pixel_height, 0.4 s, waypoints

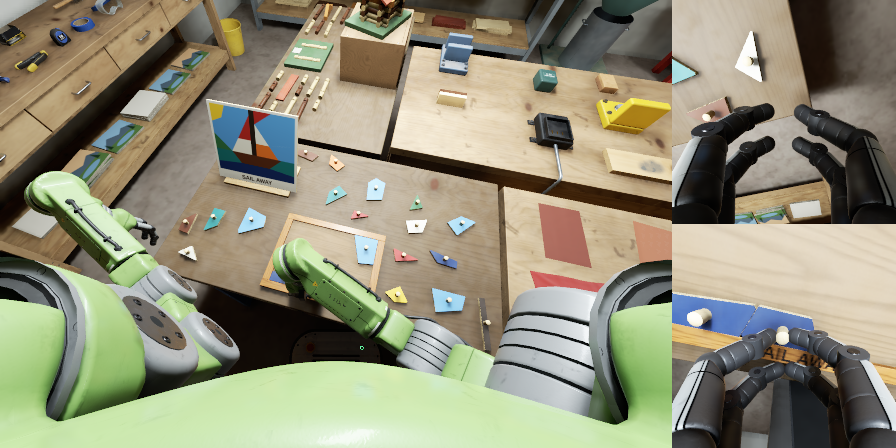R -81 749 180, 0 100 0, 100 0 -1, 9, tips 18 -13 146, 18 11 146, -18 8 144, -18 -7 144. L -558 674 292, 0 100 0, -54 0 -84, 18, tips 18 17 146, 18 -17 146, -18 -16 146, -18 16 146. Base. Head 0 62. Camera 784, 0 88 47, 100 0 0

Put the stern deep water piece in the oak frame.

R307288035500500500506t500497500i500502500m500503500r500498500 L142243110500500500501t500500500i500500500m500500500r500500500 B500500500 E501499
